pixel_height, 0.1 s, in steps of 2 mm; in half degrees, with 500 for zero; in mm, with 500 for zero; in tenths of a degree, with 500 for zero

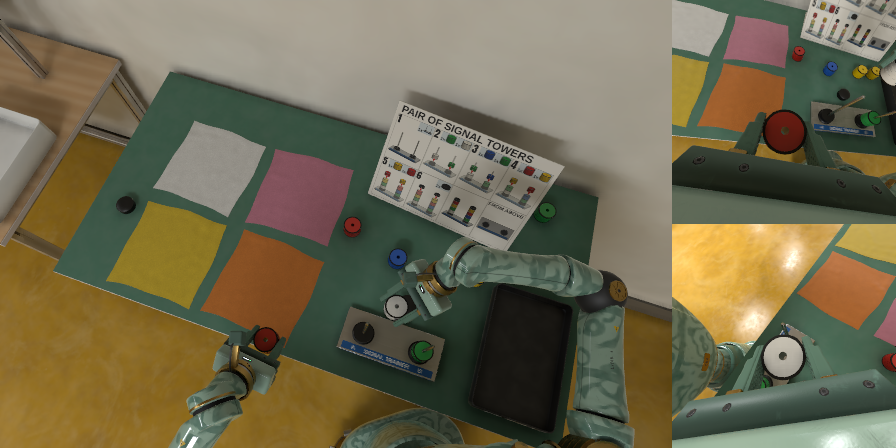R 120 949 161, -59 75 -29, -44 0 90, 49. L -143 930 100, 27 75 61, 91 0 -41, 49. Base. Camera 2005, 0 94 35, 100 0 0

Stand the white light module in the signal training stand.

R378315528501496500494 L267337537500500500494 B500500500
